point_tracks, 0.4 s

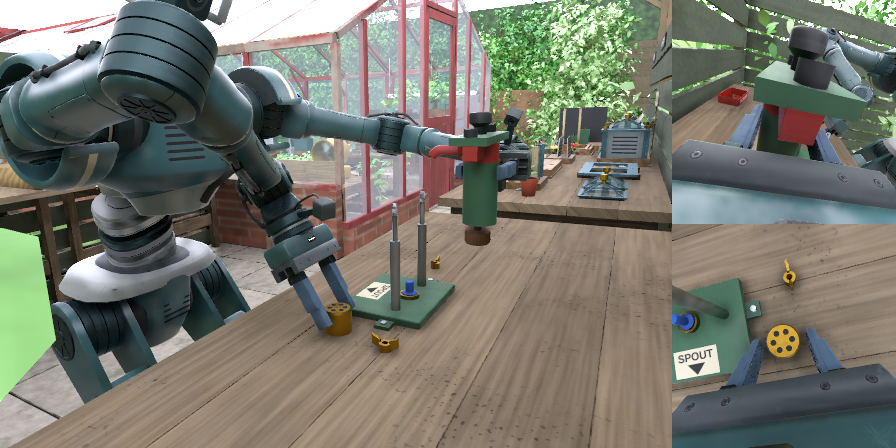R -2 125 700, 47 88 -5, -51 23 -83, 57. L 230 -83 772, -52 22 -83, -85 -9 52, 54. Base. Camera 1118, -4 -97 -24
0: (294.6, 236.4, 0.705)
1: (346.5, 300.1, 0.731)
2: (319.3, 320.2, 0.668)
10: (498.0, 162.3, 0.871)
11: (456.9, 170.3, 0.791)
12: (503.5, 171.7, 0.753)
base: (0.000, 0.000, 0.000)

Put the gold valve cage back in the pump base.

0: (295.8, 240.0, 0.705)
1: (347.9, 303.5, 0.731)
2: (320.8, 324.0, 0.668)
10: (497.5, 160.4, 0.870)
11: (459.4, 167.6, 0.787)
12: (499.7, 168.7, 0.755)
